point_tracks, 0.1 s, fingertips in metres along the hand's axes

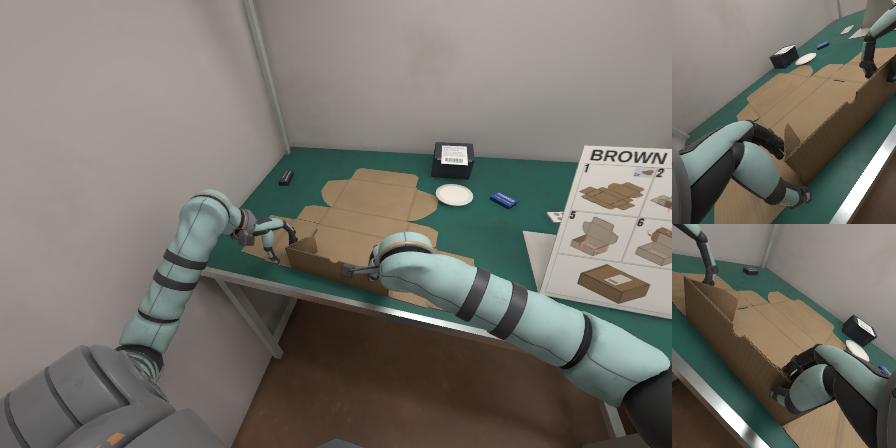R 77 114 556, -17 71 68, 19 -65 73, 2, tips 15 35 102, 18 52 103, 3 47 106. L -121 64 617, 31 79 53, -52 60 -60, 49, tips 13 -6 105, 16 -69 106, 4 -67 105. Base. Head 34 35. Camera 1311, -11 -71 -69
0: (387.7, 238.5, 0.474)
1: (370.2, 280.0, 0.548)
2: (371.2, 271.8, 0.564)
3 thumb: (0.015, 0.035, 0.102)
4 index: (0.018, 0.052, 0.103)
5 middle: (0.003, 0.047, 0.106)
10: (261.7, 208.3, 0.554)
11: (275.1, 259.4, 0.596)
12: (293.5, 240.3, 0.638)
13 thumb: (0.013, -0.006, 0.105)
14 index: (0.016, -0.069, 0.106)
15 middle: (0.004, -0.067, 0.105)
base: (0.000, 0.000, 0.000)
head: (0.586, 0.604)

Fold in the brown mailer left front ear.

0: (387.5, 239.1, 0.477)
1: (370.1, 280.3, 0.550)
2: (370.9, 272.9, 0.565)
3 thumb: (0.014, 0.062, 0.087)
4 index: (0.018, 0.047, 0.102)
5 middle: (0.005, 0.019, 0.085)
10: (271.2, 211.9, 0.543)
11: (287.0, 262.4, 0.587)
12: (300.5, 244.5, 0.627)
13 thumb: (0.013, -0.010, 0.105)
14 index: (0.018, -0.064, 0.106)
15 middle: (0.004, -0.062, 0.105)
head: (0.584, 0.603)
